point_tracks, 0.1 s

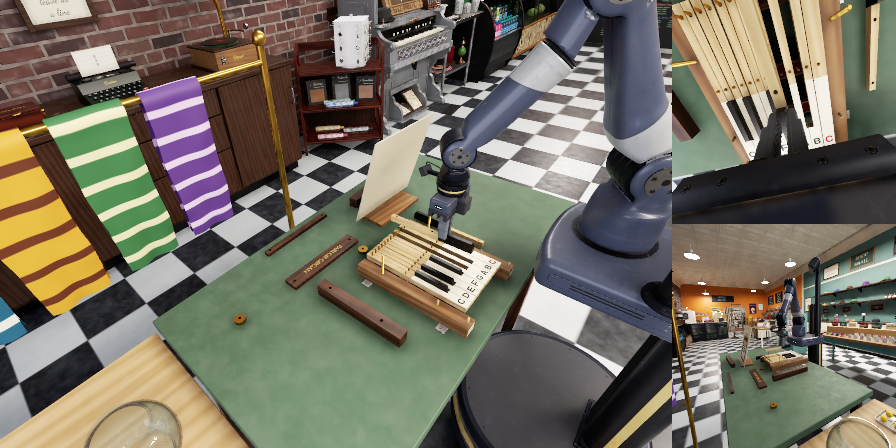R 267 20 875, 6 79 61, 65 -50 57, 10. Base. Camera 712, -6 -79 -61
0: (450.1, 189.7, 0.802)
1: (440.6, 234.1, 0.867)
2: (446.4, 227.9, 0.884)
base: (0.000, 0.000, 0.000)

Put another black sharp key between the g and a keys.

0: (448.1, 197.7, 0.824)
1: (439.8, 239.2, 0.892)
2: (443.9, 235.1, 0.903)
